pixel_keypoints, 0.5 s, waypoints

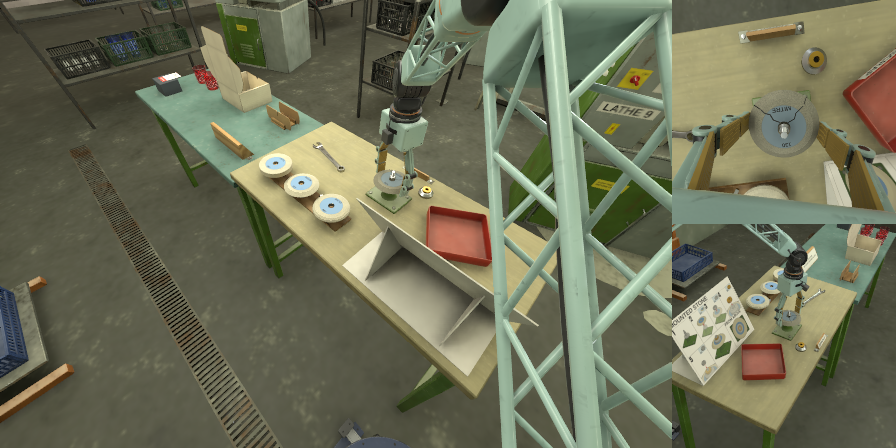R 197 -156 955, 1 64 77, 47 68 -57, 128. Camera 725, 0 -64 -77

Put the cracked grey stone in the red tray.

R564365443547396448570430450
